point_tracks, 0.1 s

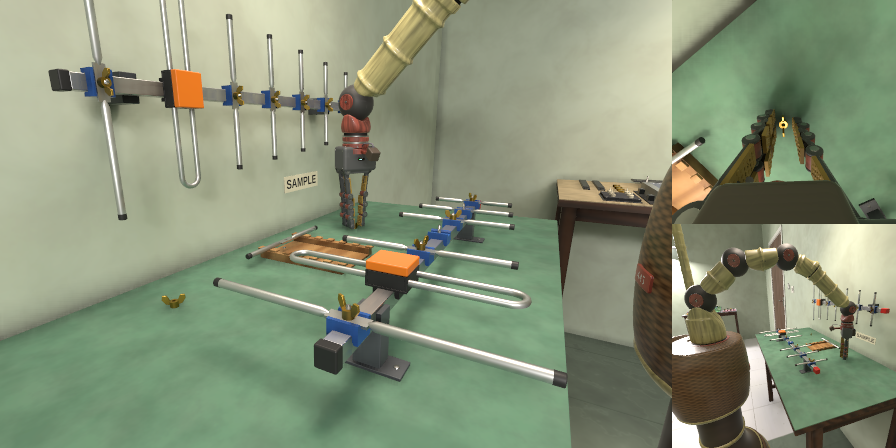R 48 -14 917, 0 97 26, 88 -13 47, 24. Base. Camera 246, 0 -97 -26
0: (354.3, 169.8, 0.887)
1: (346.4, 218.7, 0.907)
2: (361.2, 216.6, 0.928)
base: (0.000, 0.000, 0.000)

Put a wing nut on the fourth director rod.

0: (354.3, 171.9, 0.888)
1: (346.2, 220.6, 0.909)
2: (361.0, 218.5, 0.929)
